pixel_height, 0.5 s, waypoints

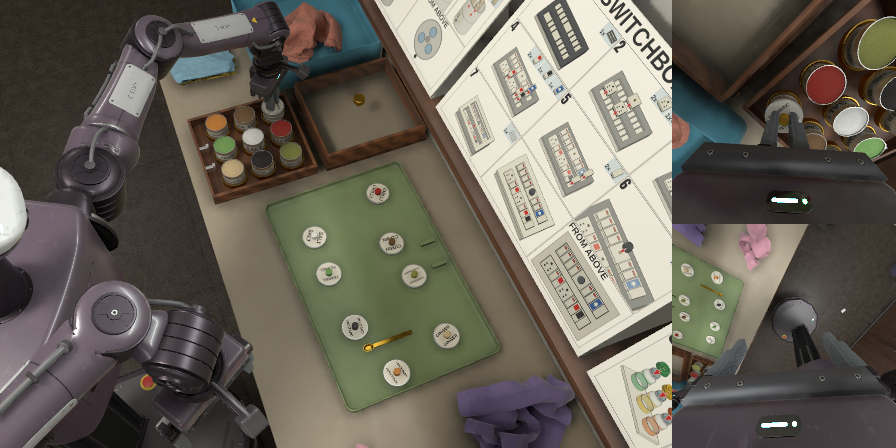R -143 837 205, 0 100 0, -58 0 -81, 110. L -140 1258 1041, 0 100 0, -42 0 -91, 14. Base. Camera 1327, 1 87 49, 100 -1 0

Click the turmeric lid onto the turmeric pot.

R212404491500500500500 L270101073500500500486 B500500500
